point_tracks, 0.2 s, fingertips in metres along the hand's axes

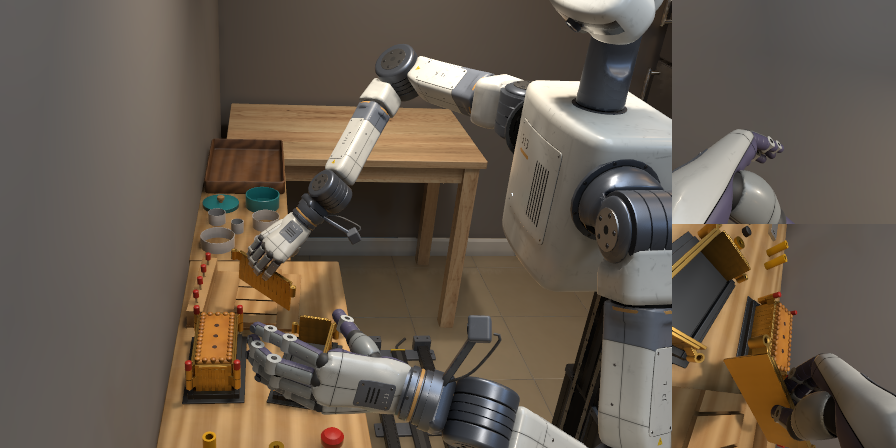R -148 101 1490, -49 58 65, -50 43 -75, 0, tips 18 45 123, 23 59 124, 4 57 125, -13 58 120, -27 63 109. L -40 117 792, -61 -43 67, 76 -8 64, 96, tips 15 12 123, 21 -106 124, 4 -106 125, -13 -107 122, -28 -104 102. Base. Camera 953, 6 -88 -47
0: (291.2, 238.0, 1.412)
1: (269.0, 267.3, 1.498)
2: (263.7, 271.7, 1.483)
3 thumb: (0.018, 0.045, 0.123)
4 index: (0.023, 0.059, 0.124)
5 middle: (0.004, 0.057, 0.125)
6 ring: (-0.013, 0.058, 0.120)
7 little: (-0.027, 0.063, 0.109)
10: (367.0, 386.8, 0.712)
11: (338.9, 316.5, 0.829)
12: (258.4, 334.2, 0.755)
13 thumb: (0.015, 0.012, 0.123)
14 index: (0.021, -0.106, 0.124)
15 middle: (0.004, -0.106, 0.125)
16 ring: (-0.013, -0.107, 0.122)
17 little: (-0.028, -0.104, 0.102)
base: (0.000, 0.000, 0.000)

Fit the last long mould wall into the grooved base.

0: (291.1, 242.4, 1.384)
1: (272.8, 270.4, 1.476)
2: (266.2, 274.3, 1.463)
3 thumb: (0.019, 0.068, 0.112)
4 index: (0.021, 0.046, 0.119)
5 middle: (0.005, 0.052, 0.123)
6 ring: (-0.013, 0.055, 0.119)
10: (367.2, 386.9, 0.713)
11: (339.1, 316.6, 0.830)
12: (258.7, 334.3, 0.756)
